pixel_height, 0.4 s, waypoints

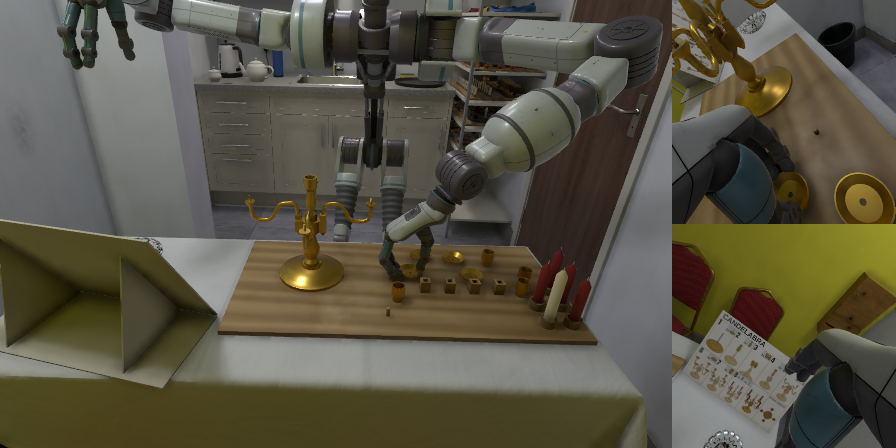R -468 78 901, 0 100 0, -16 0 -99, 119, tips 21 -14 152, 30 130 154, 6 130 155. L 179 527 812, 14 99 1, 99 -14 6, 35, tips 22 -29 153, 34 -85 154, 9 -85 154. Base. Camera 565, 1 46 89, 100 -1 0

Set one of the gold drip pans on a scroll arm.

R107055486i500500500m500500500 L406219179502479499485t503474493i499511498m500510497 B500500500
